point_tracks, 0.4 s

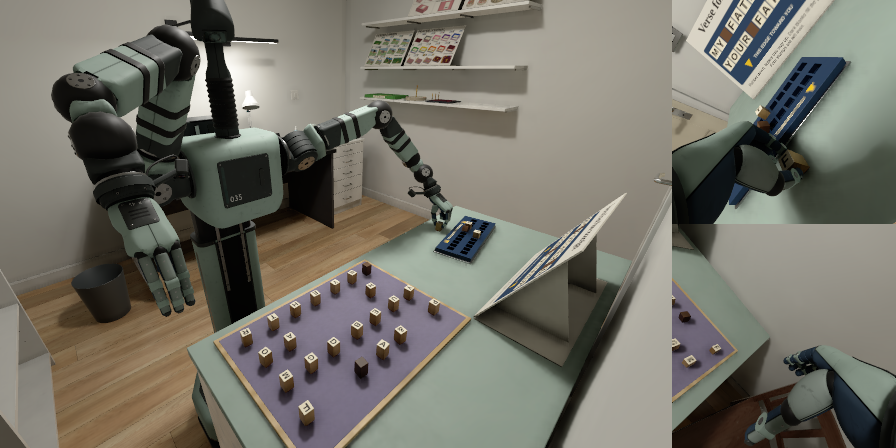R -221 79 422, 1 89 45, 67 33 -67, 81, tips 13 -10 103, 18 89 104, 3 90 105, -11 90 102. L 392 1 1183, 0 89 45, -76 -29 58, 7, tips 13 -26 104, 13 -53 105, 5 -37 60, -9 -34 54. Base. Camera 561, -1 -89 -45
0: (147.0, 198.9, 0.368)
1: (160.5, 265.5, 0.456)
2: (184.6, 299.7, 0.389)
3: (0.013, -0.010, 0.103)
4: (0.018, 0.089, 0.104)
5: (0.003, 0.090, 0.105)
6: (-0.011, 0.090, 0.102)
10: (443.5, 193.7, 1.129)
11: (435.3, 222.3, 1.191)
12: (441.9, 224.4, 1.175)
13: (0.013, -0.026, 0.104)
14: (0.013, -0.053, 0.105)
15: (0.005, -0.037, 0.060)
16: (-0.009, -0.034, 0.054)
base: (0.000, 0.000, 0.000)

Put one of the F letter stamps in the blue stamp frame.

0: (146.7, 198.9, 0.368)
1: (160.4, 265.6, 0.456)
2: (184.4, 299.7, 0.389)
10: (445.8, 185.9, 1.112)
11: (438.1, 215.5, 1.172)
12: (443.3, 217.0, 1.161)
13: (0.014, -0.041, 0.099)
14: (0.015, -0.038, 0.100)
15: (0.005, -0.037, 0.056)
16: (-0.009, -0.034, 0.051)
